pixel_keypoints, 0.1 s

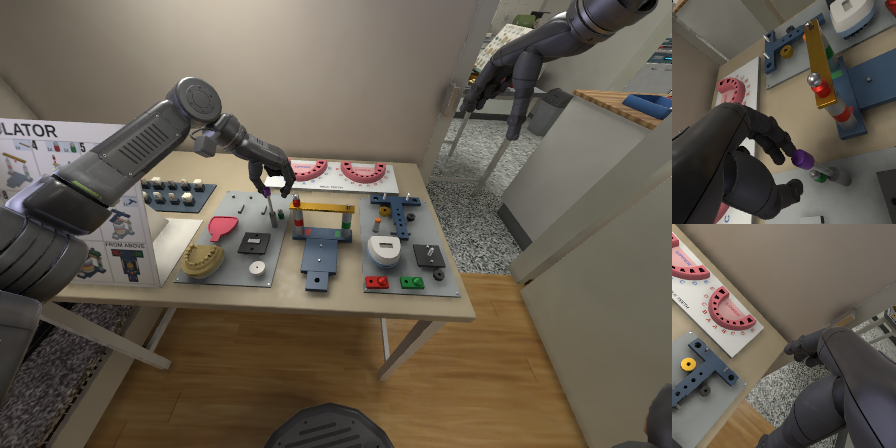R 260 -182 382, -4 69 72, -20 -71 67, 96, tips 15 -12 123, 21 106 124, 4 106 125, -13 107 122, -28 104 102. L -146 -77 536, -4 68 73, -96 17 -21, 23, tips 15 -28 124, 24 -66 125, 7 -66 125, -10 -40 66, -21 -39 60. Base. Camera 1249, 4 -69 -72

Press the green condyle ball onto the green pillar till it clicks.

R698200499675362499630322499 L431386516433456517448455506t500500500i500500500m500500500r500500500l500500500
